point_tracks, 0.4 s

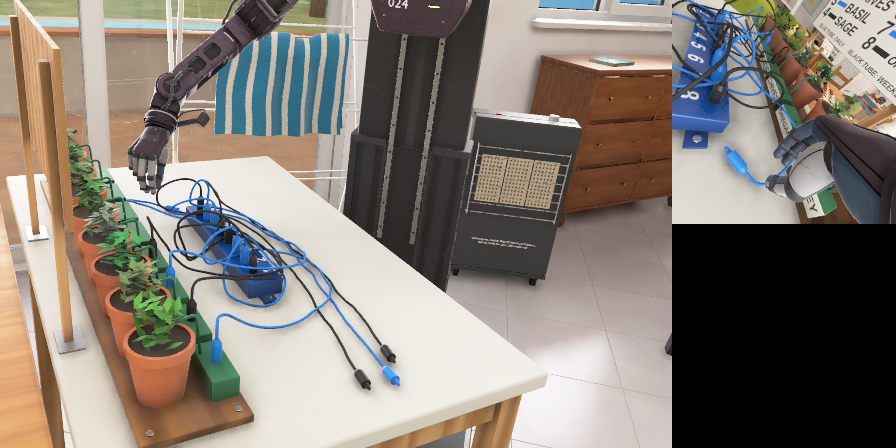R -366 -76 1298, -10 94 32, -20 30 -93, 19, tips 13 23 105, 20 55 105, 6 55 105, -8 34 56, -18 33 50. Base. Camera 536, 9 -91 -40
0: (153.1, 126.0, 1.259)
1: (157.1, 182.8, 1.316)
2: (148.1, 187.6, 1.279)
3: (0.013, 0.023, 0.105)
4: (0.020, 0.055, 0.105)
5: (0.006, 0.055, 0.105)
6: (-0.008, 0.034, 0.056)
7: (-0.018, 0.033, 0.050)
base: (0.000, 0.000, 0.000)

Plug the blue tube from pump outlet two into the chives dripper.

0: (153.7, 124.9, 1.264)
1: (163.5, 182.5, 1.317)
2: (150.7, 186.6, 1.283)
3: (0.013, 0.023, 0.104)
7: (-0.017, 0.033, 0.049)
